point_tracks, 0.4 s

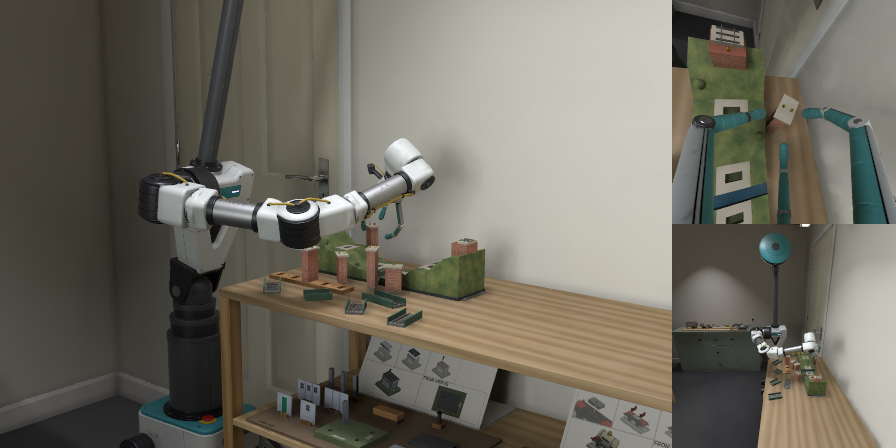R 118 7 2497, -18 61 77, 96 -6 28, 63, tips 0 -38 200, 33 19 200, -33 19 200. Camera 1390, 0 -98 -18
0: (386.6, 198.4, 2.405)
1: (362.8, 226.4, 2.485)
2: (390.9, 224.6, 2.508)
3: (0.000, -0.038, 0.200)
4: (0.033, 0.019, 0.200)
5: (-0.033, 0.019, 0.200)

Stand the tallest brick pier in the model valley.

0: (384.1, 207.3, 2.434)
1: (360.4, 234.9, 2.514)
2: (388.2, 233.1, 2.537)
